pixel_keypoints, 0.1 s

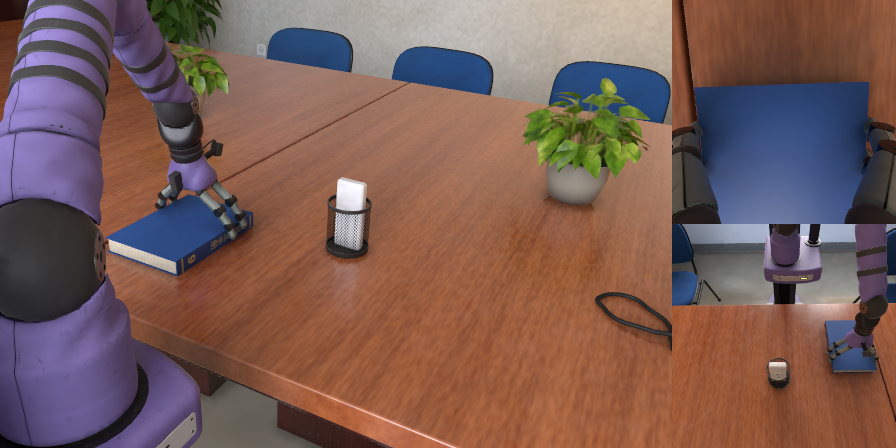R -264 -7 1204, 5 80 60, 88 25 -40, 126, tips 18 -88 138, 18 87 138, -18 88 137, -18 -90 136. Camera 1322, 5 -89 -45

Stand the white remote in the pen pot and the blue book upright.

R354409492338471495398497496t500530511i500455512m500463512r500539513
